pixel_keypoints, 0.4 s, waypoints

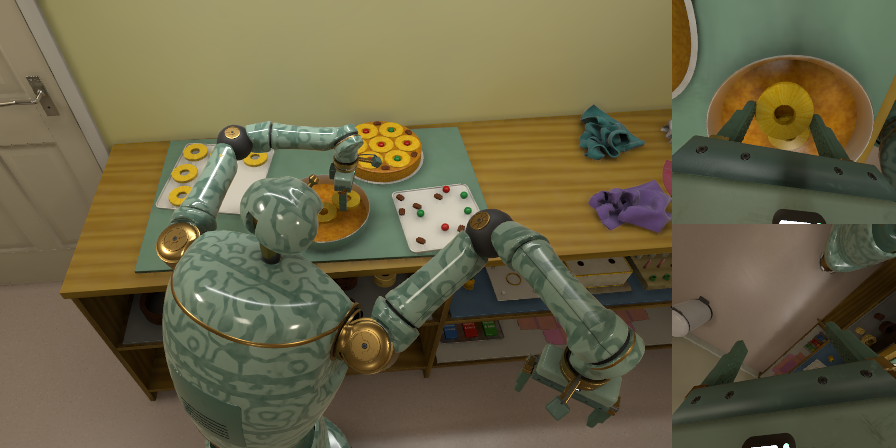R 373 300 812, 2 66 75, -86 -37 35, 110. L 29 -80 1412, 1 67 74, -19 73 -66, 76. Base. Camera 1078, -2 -67 -75

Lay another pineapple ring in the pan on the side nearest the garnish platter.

R742716500757791500679734499 L514421507511482509515452505 B500500500
